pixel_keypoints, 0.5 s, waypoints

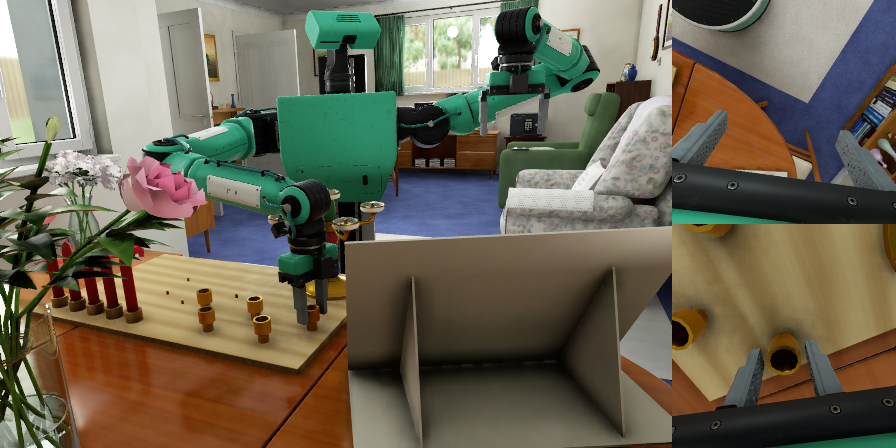R -44 163 869, 5 97 25, 63 -23 74, 42. L 384 -206 1024, 4 96 26, 99 -2 -11, 110. Base. Camera 427, -5 -96 -26

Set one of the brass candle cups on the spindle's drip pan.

R471522497469620508481610487 L677272500 B500500500
